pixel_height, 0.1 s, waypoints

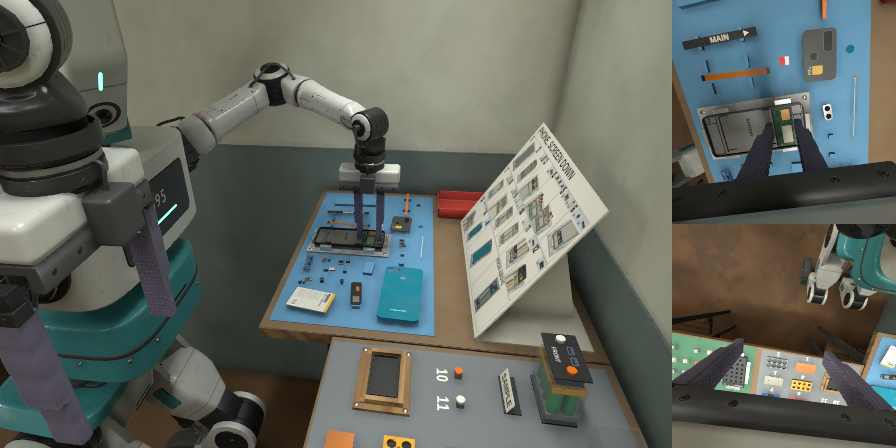R -192 283 283, 0 100 0, 14 0 99, 128. L 61 535 906, 0 100 0, 98 0 -18, 32. Base. Camera 568, -2 49 87, 100 3 0

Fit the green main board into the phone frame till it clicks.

R122355285 L368231036500500501468 B500500500
